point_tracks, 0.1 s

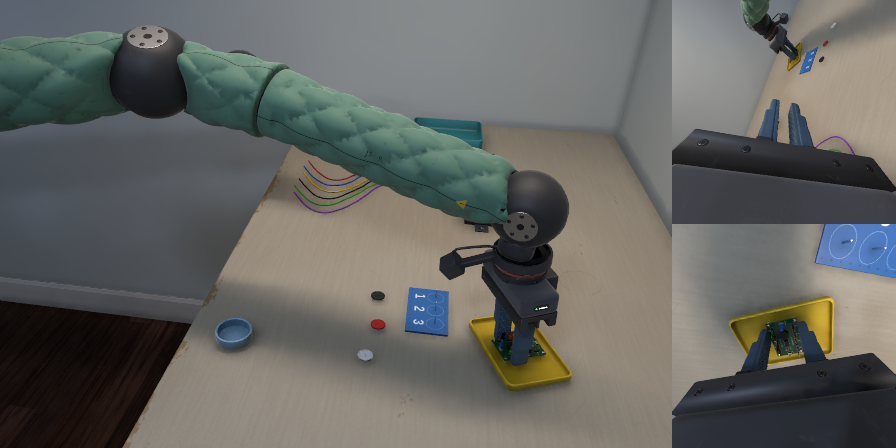R 232 158 804, 6 84 54, -21 -51 83, 39. L -43 -160 1046, 66 59 -46, -44 81 39, 14. Camera 569, 1 -85 -52
0: (519.0, 269.6, 0.739)
1: (520.2, 357.5, 0.779)
2: (500.1, 327.5, 0.828)
10: (267.8, 96.3, 1.101)
11: (305.9, 139.1, 1.052)
12: (314.5, 121.9, 1.039)

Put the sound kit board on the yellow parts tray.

0: (518.9, 270.0, 0.740)
1: (522.9, 361.9, 0.773)
2: (497.6, 324.2, 0.834)
10: (268.0, 96.5, 1.101)
11: (306.1, 139.3, 1.052)
12: (314.7, 122.0, 1.039)
